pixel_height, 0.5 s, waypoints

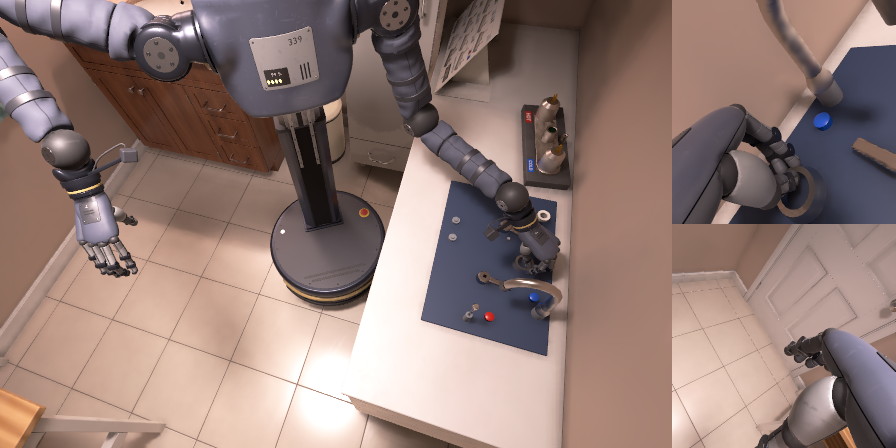R -495 688 351, 0 100 0, 21 0 -98, 96, tips 15 -12 123, 21 106 124, 4 106 125, -13 107 122, -28 104 102. L 438 972 386, 12 98 -13, -66 17 73, 0, tips 15 -39 124, 24 -53 125, 6 -54 125, -10 -42 56, -22 -42 51. Base. Camera 1011, -7 87 48, 100 8 0

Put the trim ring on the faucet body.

R131244323t500500500 L548240143t502481492i498509496m500508496r500500500l500500500 B500500501
